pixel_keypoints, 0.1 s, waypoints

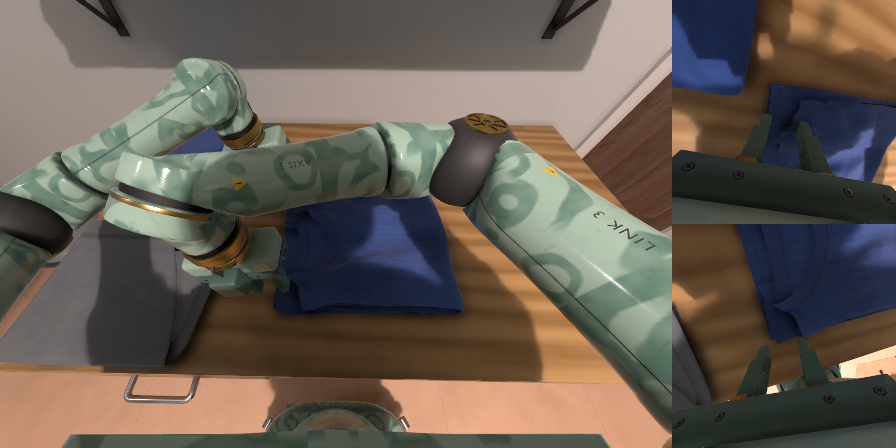R -103 94 379, 20 57 80, 98 -11 -17, 33. L -112 -82 511, 29 49 82, 96 -16 -25, 33. Base. Head 0 54. Camera 1211, 0 -58 -81

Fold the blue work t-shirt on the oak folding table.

R390531499417590499450587499 L413374497458437499435443498 B500500500 E500495
